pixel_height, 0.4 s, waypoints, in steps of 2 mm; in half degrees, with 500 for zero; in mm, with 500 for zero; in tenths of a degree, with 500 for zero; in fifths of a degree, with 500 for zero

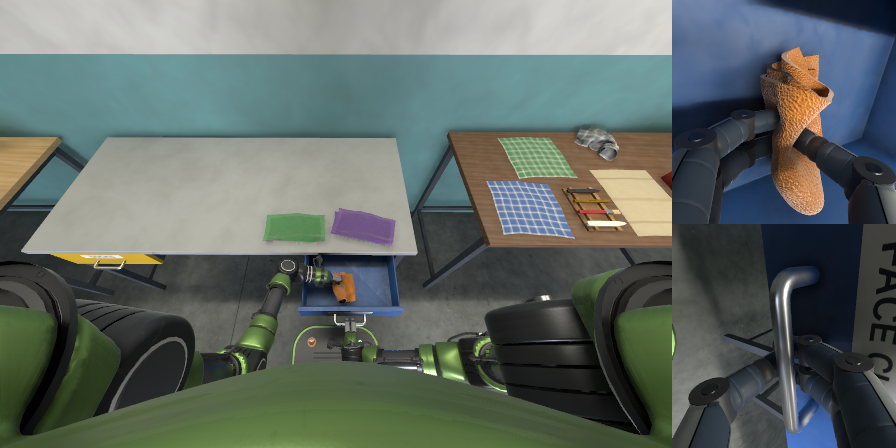R 54 978 107, 0 64 77, 0 -77 64, 0, tips 0 -1 143, 12 0 144, -12 0 144. L 0 945 255, 54 84 0, 84 -54 0, 4, tips 0 10 143, 12 -11 144, -12 -10 144. Base. Head 0 60. Camera 1657, 0 87 50, 100 0 0

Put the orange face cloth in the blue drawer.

R348322341500500500500t500525482i500481488m500481488 L330283347500500506496t500475485i500521490m500521490 B500500500
